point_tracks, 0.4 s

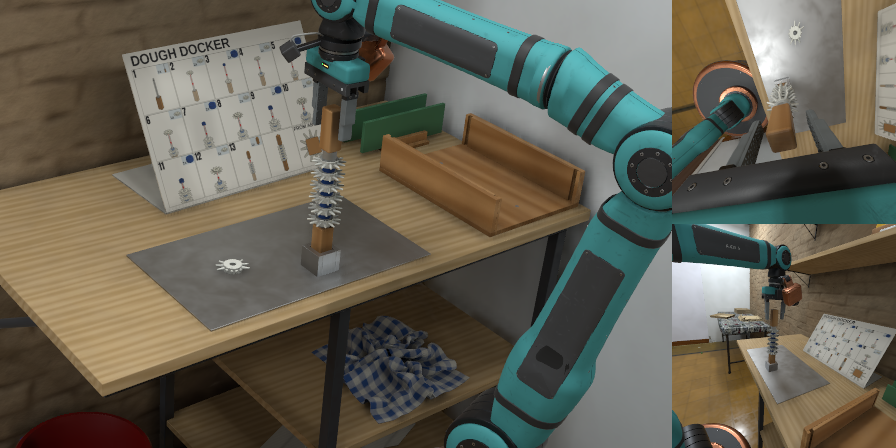R -7 -161 1823, -9 88 47, -60 -43 68, 60. Camera 1820, 8 -88 -48
0: (337.3, 54.1, 1.766)
1: (345.8, 133.1, 1.795)
2: (316.4, 115.1, 1.850)

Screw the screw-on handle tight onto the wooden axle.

0: (338.1, 43.7, 1.757)
1: (346.6, 123.3, 1.787)
2: (317.1, 105.3, 1.841)
